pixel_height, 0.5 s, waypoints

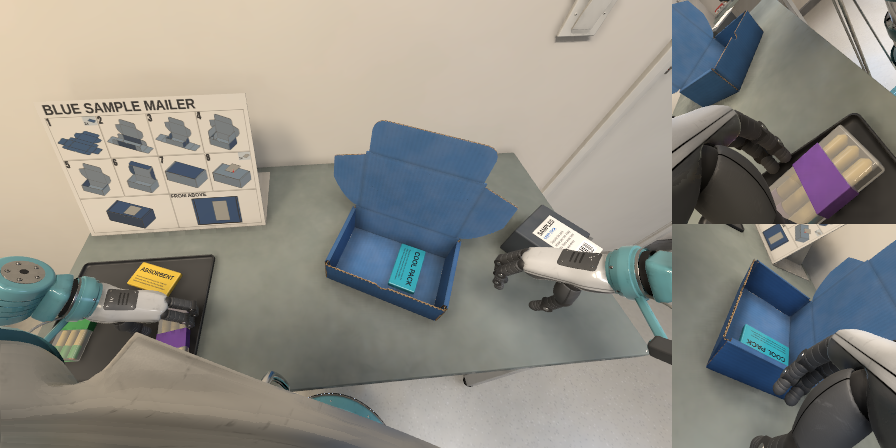R 306 448 183, 0 100 0, -72 0 69, 42, tips 15 18 124, 21 75 125, 4 75 126. L -319 544 157, 0 100 0, -97 0 -24, 64, tips 15 -7 124, 21 -87 125, 4 -86 125. Base. Head 18 54. Camera 578, 0 81 59, 100 0 0

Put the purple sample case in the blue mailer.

R518291131500500500500t500500500i500500500 L170327022500500500499t500498500i500501500m500501500 B500500500
